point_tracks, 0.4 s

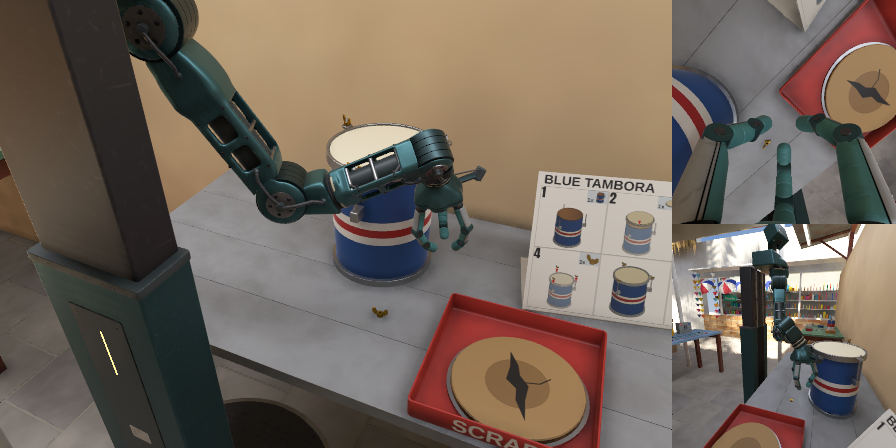R 216 33 1088, 20 83 53, -17 56 -81, 34, tips 0 -25 153, 22 13 153, -22 13 152. Base. Camera 831, -4 -83 -55
0: (436.9, 187.7, 1.025)
1: (443.1, 231.6, 1.109)
2: (442.9, 247.3, 1.066)
3: (0.000, -0.025, 0.153)
4: (0.022, 0.013, 0.153)
5: (-0.022, 0.013, 0.152)
base: (0.000, 0.000, 0.000)

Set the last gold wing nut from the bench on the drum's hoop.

0: (409.5, 228.2, 1.060)
1: (413.5, 268.2, 1.146)
2: (409.3, 284.6, 1.103)
4: (0.022, 0.012, 0.153)
5: (-0.022, 0.012, 0.153)
